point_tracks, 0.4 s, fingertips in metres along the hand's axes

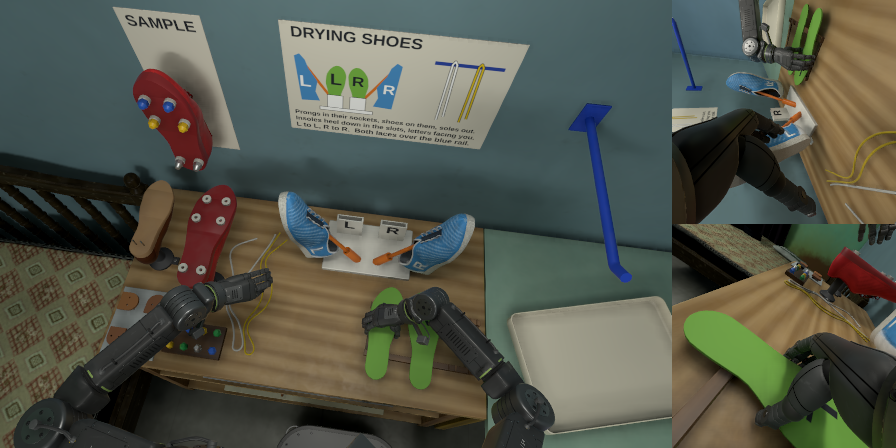R 124 295 1175, -4 63 78, -99 -16 7, 67, tips 14 0 105, 18 79 106, 4 80 105, -11 82 102, -23 78 91. L -212 142 1045, -2 -21 98, -100 2 -1, 81, tips 13 10 103, 17 -87 105, 4 -90 105, -10 -90 102, -23 -88 85. Base. Camera 1953, 1 -47 -88
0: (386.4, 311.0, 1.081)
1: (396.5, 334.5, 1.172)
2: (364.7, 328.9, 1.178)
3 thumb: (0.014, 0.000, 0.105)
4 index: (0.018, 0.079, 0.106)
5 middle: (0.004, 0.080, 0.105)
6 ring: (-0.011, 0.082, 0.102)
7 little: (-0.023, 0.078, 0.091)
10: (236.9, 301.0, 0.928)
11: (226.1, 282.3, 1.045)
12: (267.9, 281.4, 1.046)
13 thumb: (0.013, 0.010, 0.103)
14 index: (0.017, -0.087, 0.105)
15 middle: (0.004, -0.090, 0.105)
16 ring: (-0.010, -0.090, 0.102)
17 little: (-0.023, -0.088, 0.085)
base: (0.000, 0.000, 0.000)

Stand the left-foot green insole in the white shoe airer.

0: (386.6, 310.2, 1.075)
1: (394.0, 333.4, 1.166)
2: (367.4, 328.7, 1.172)
3 thumb: (0.013, 0.009, 0.105)
4 index: (0.018, 0.075, 0.106)
5 middle: (0.004, 0.078, 0.105)
6 ring: (-0.010, 0.079, 0.102)
10: (236.8, 301.0, 0.928)
11: (226.1, 282.3, 1.045)
12: (267.9, 281.4, 1.046)
14 index: (0.017, -0.089, 0.104)
15 middle: (0.004, -0.089, 0.106)
17 little: (-0.023, -0.088, 0.086)
